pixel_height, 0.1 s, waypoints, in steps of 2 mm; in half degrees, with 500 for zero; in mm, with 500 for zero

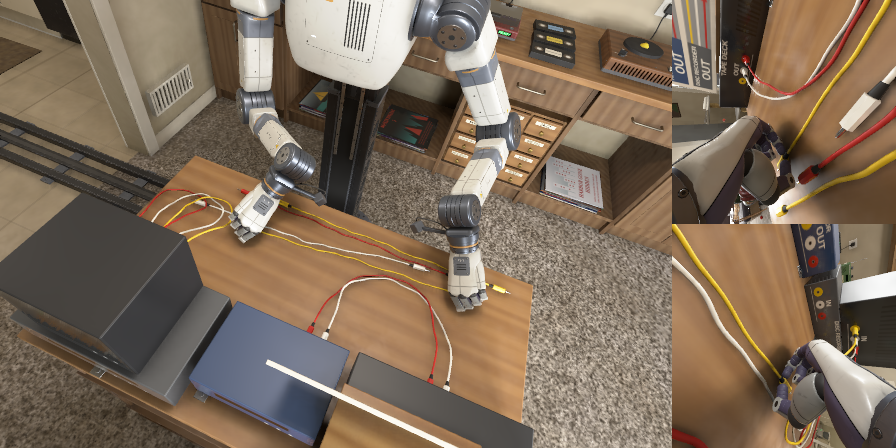R -148 771 564, -50 83 25, -31 9 -94, 2, tips 17 34 107, 18 58 108, 6 43 74, -10 41 66, -22 39 59. L 392 771 399, 56 82 -9, 31 -10 95, 2, tips 17 -34 106, 18 -57 108, 7 -44 74, -10 -40 66, -21 -39 60. Camera 1572, 8 79 61, 99 -10 0

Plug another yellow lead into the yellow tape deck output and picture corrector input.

R243226400501499500498t501504497i501496497m500500499r500500500l500500499 L467297400500500500498t501493496i501506496m500500498r500499498l500499498
